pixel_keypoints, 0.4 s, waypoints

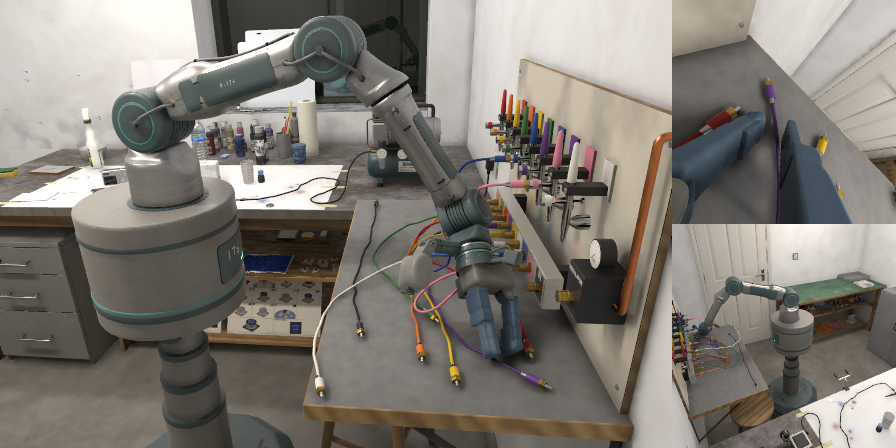R 248 197 776, 6 87 -49, -93 -13 -35, 24. Base. Camera 1363, -4 -92 -38

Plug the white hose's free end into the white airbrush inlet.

R636564492664670493638667490 B500500500
